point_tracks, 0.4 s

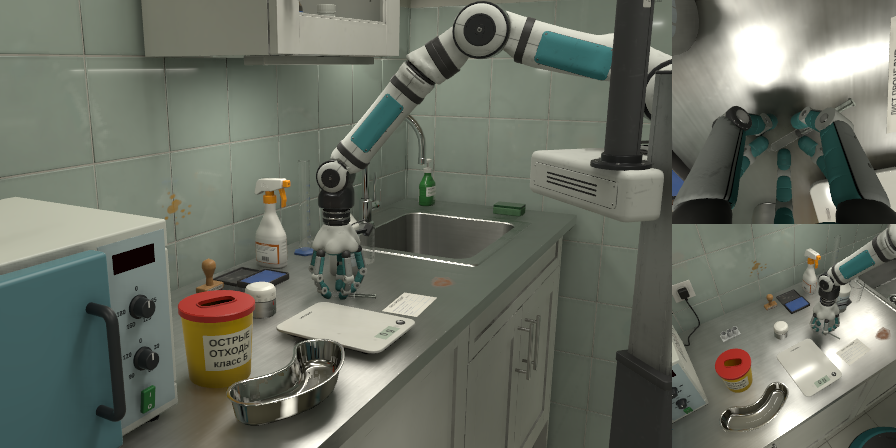R 2 143 1455, 1 97 23, -18 23 -96, 38, tips 0 -27 146, 26 -8 147, 16 22 147, -16 22 146, -27 -9 146. Camera 490, -1 -97 -23
0: (335.5, 235.0, 1.428)
1: (338.3, 284.1, 1.483)
2: (333.6, 292.5, 1.427)
3: (0.000, -0.027, 0.146)
4: (0.026, -0.008, 0.147)
5: (0.016, 0.022, 0.147)
6: (-0.016, 0.022, 0.146)
7: (-0.027, -0.009, 0.146)

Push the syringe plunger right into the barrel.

0: (335.6, 235.6, 1.428)
1: (337.7, 285.7, 1.476)
2: (334.2, 292.0, 1.434)
3: (0.000, -0.019, 0.146)
4: (0.018, -0.007, 0.147)
5: (0.011, 0.015, 0.147)
6: (-0.011, 0.016, 0.147)
7: (-0.020, -0.006, 0.146)
